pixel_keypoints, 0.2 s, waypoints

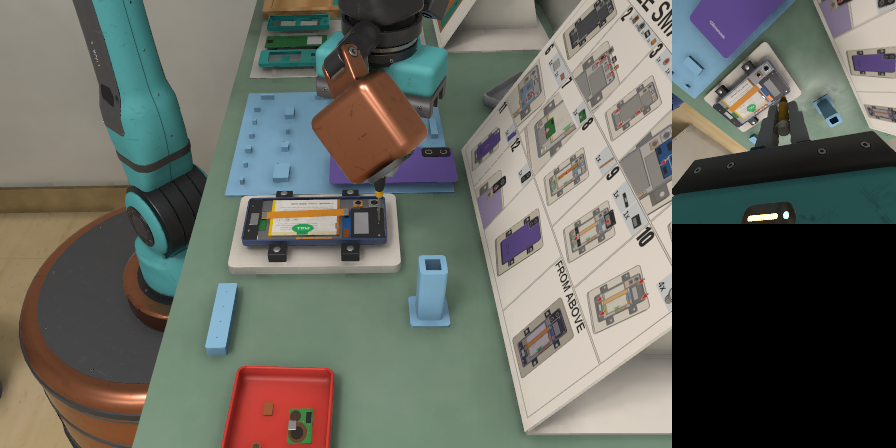R 44 -65 645, 3 75 66, 91 25 -33, 15. Camera 1364, -3 -75 -66

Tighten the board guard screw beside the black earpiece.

R545231509535398496553393519
